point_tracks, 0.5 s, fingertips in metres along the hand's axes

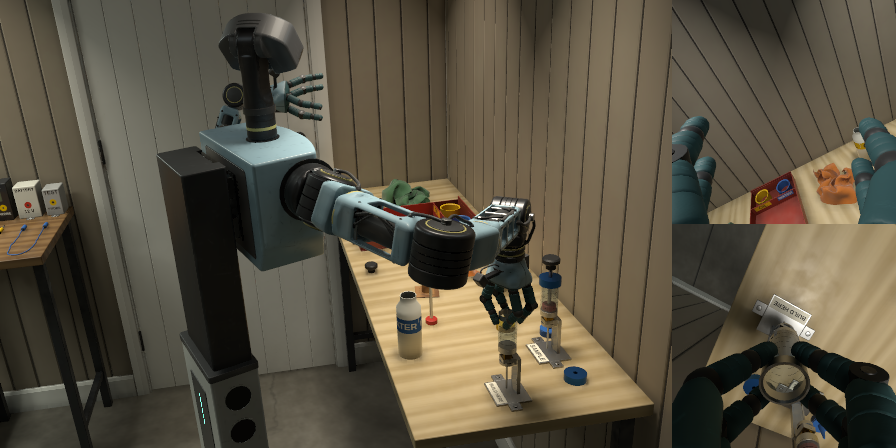R 342 187 1385, 8 92 38, -60 -26 76, 9, tips 19 -12 131, 19 13 130, -19 15 131, -19 -15 130. L -48 -342 1872, 100 0 -1, 0 74 -67, 112, tips 19 66 131, 19 -66 131, -19 -66 131, -19 66 131. Base. Camera 902, -8 -92 -38
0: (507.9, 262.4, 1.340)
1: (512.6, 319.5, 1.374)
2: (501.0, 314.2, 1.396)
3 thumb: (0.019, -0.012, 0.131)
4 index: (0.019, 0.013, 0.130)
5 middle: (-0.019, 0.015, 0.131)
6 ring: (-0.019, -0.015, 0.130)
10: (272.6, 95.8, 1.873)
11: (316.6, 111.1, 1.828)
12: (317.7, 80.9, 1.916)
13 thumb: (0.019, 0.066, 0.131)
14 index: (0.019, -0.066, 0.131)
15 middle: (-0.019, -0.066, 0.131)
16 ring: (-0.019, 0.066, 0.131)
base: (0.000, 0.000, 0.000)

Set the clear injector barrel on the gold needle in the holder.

0: (508.0, 263.1, 1.340)
1: (505.4, 319.8, 1.377)
2: (508.4, 315.1, 1.393)
3 thumb: (0.018, -0.001, 0.125)
4 index: (0.022, -0.002, 0.124)
5 middle: (-0.016, -0.006, 0.122)
6 ring: (-0.016, 0.005, 0.122)
10: (272.6, 95.8, 1.873)
11: (316.7, 111.1, 1.828)
12: (317.7, 80.9, 1.916)
